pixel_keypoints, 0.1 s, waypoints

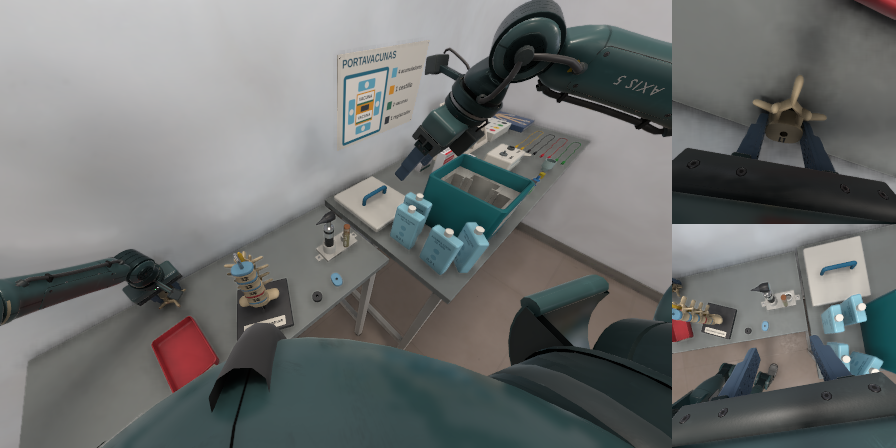R 149 -112 426, -28 42 86, 74 -48 47, 66. L -504 206 673, -23 54 81, -61 57 -55, 42. Base. Camera 646, 0 -69 -72

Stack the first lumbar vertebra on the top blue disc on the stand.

R624331500563424502589399500 L302566402317594433338579417 B500500500
